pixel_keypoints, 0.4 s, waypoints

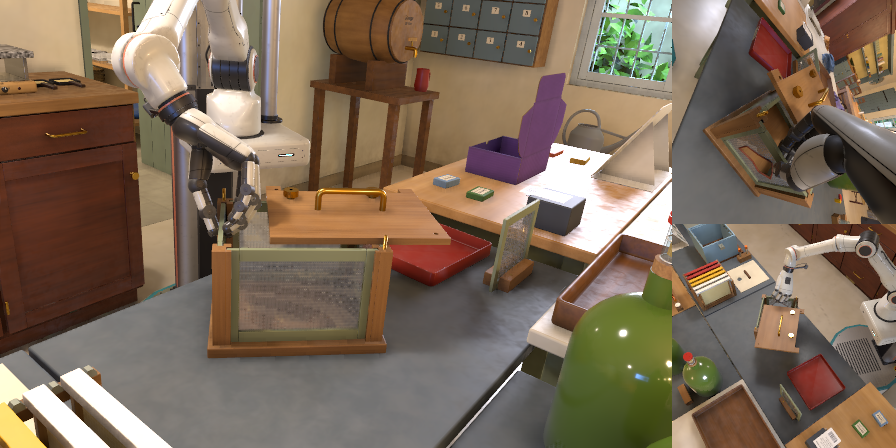R -196 3 954, -4 100 0, 93 4 36, 2, tips 22 55 176, 30 80 179, 5 76 178, -18 71 172, -39 75 155. Base. Camera 1282, 8 -92 -38

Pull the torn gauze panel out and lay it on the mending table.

R374398489367504488377503487t503527489i498480492m501491496r501498499l500500500 B500500500
